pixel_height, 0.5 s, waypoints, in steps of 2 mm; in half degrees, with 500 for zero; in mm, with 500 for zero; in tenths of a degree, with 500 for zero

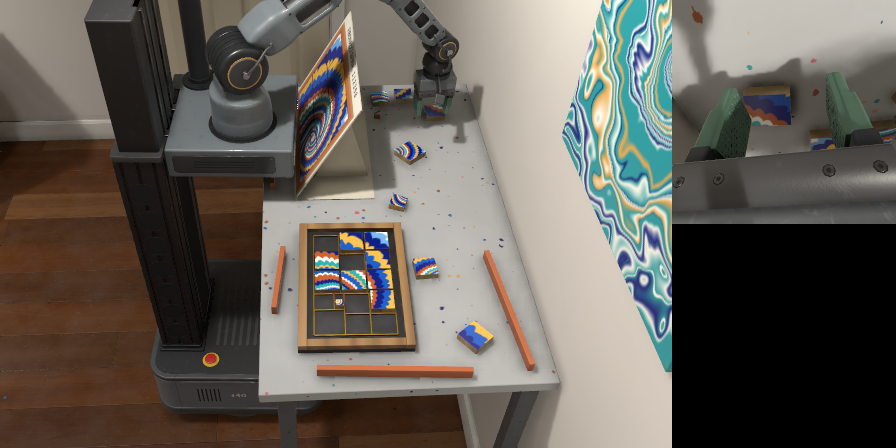R 266 1122 1532, -1 100 -1, -99 -1 -17, 64. Base. Camera 2007, 1 71 70, 100 -1 0

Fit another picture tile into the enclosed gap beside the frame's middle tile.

R436097439501514500500 B500500500
